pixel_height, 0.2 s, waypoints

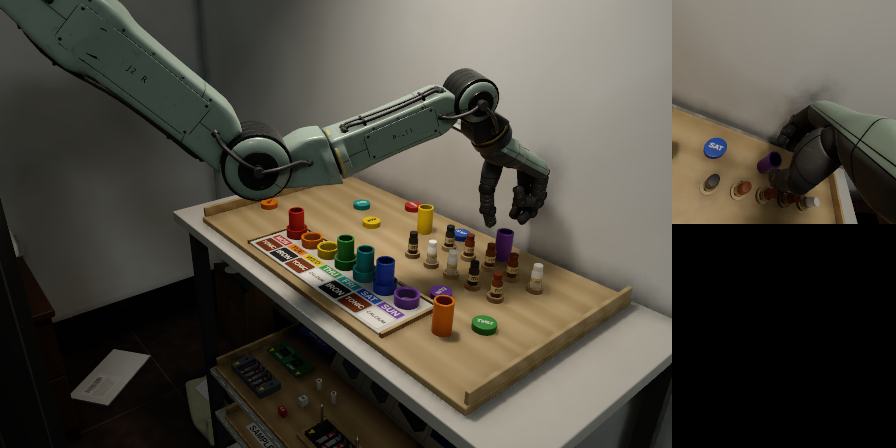R 308 424 941, -1 100 0, 92 1 40, 42, tips 19 26 148, 31 87 150, 8 87 149, -13 48 80. Base. Camera 528, 0 43 91, 100 0 0

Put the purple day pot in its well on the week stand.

R506218096500500498499t500500500i500500500m500500500r500500500 B500500500
